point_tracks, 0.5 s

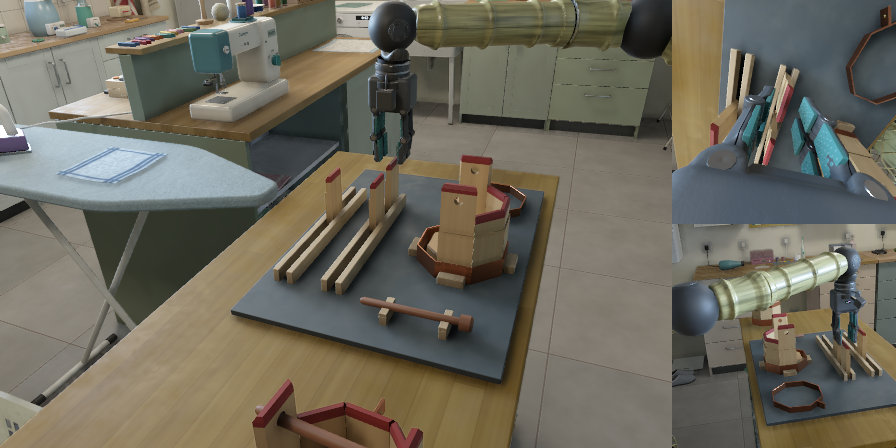R 111 -145 1051, 4 88 48, 92 16 -37, 34. Camera 532, -5 -88 -48
0: (391.7, 88.6, 0.994)
1: (378.4, 147.9, 1.061)
2: (404.5, 150.7, 1.041)

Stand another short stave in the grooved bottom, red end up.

0: (391.2, 104.3, 1.006)
1: (386.2, 162.9, 1.067)
2: (395.8, 164.0, 1.060)
